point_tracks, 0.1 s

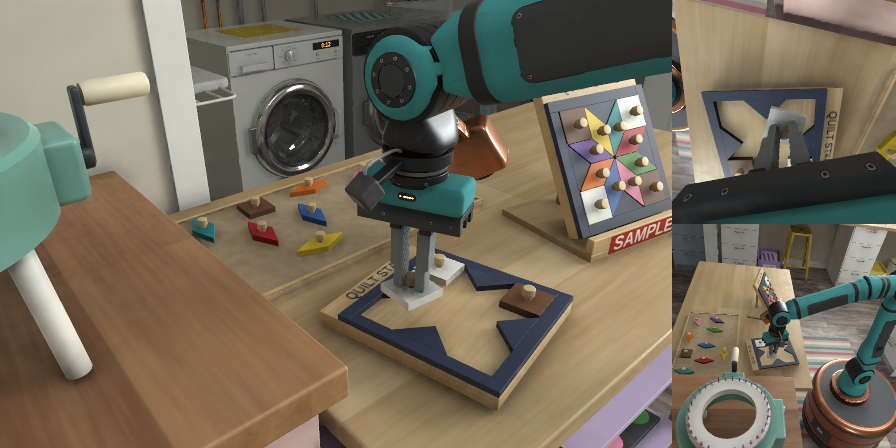R 84 58 606, 2 89 46, -88 -20 43, 14. Base. Camera 418, -3 -89 -46
0: (415.3, 174.9, 0.551)
1: (424.9, 279.3, 0.599)
2: (396.3, 272.0, 0.613)
base: (0.000, 0.000, 0.000)

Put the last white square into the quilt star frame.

0: (469.5, 189.4, 0.519)
1: (469.7, 296.8, 0.569)
2: (450.9, 292.1, 0.578)
